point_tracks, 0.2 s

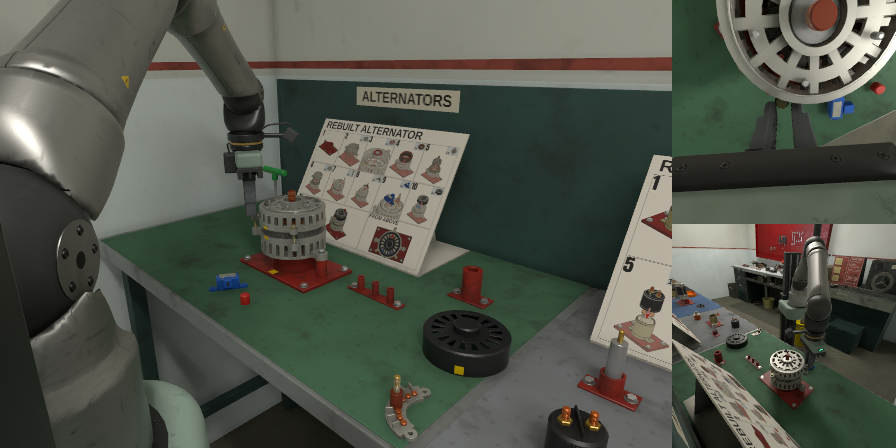R -171 -31 953, 1 95 32, 25 31 -92, 15. Base. Camera 404, -1 -95 -32
0: (245.8, 147.9, 0.915)
1: (249.1, 205.0, 0.969)
2: (250.6, 209.9, 0.938)
base: (0.000, 0.000, 0.000)

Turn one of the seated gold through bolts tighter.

0: (245.8, 147.9, 0.915)
1: (249.2, 205.5, 0.966)
2: (250.5, 209.4, 0.941)
